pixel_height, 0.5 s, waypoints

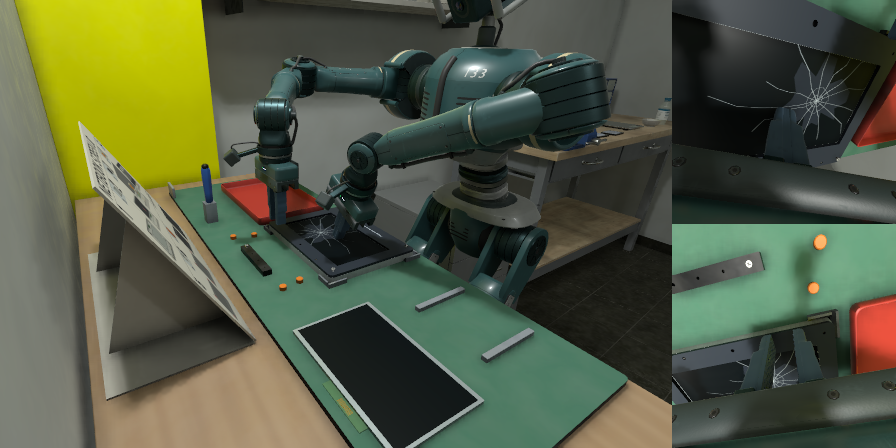R -118 325 755, -1 100 0, -54 0 84, 22. L 13 354 740, -23 91 35, -49 -42 76, 0. Base. Camera 392, 1 41 91, 100 -2 0

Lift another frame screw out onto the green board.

R316203063501500499500 L339234033500500499500 B500500500
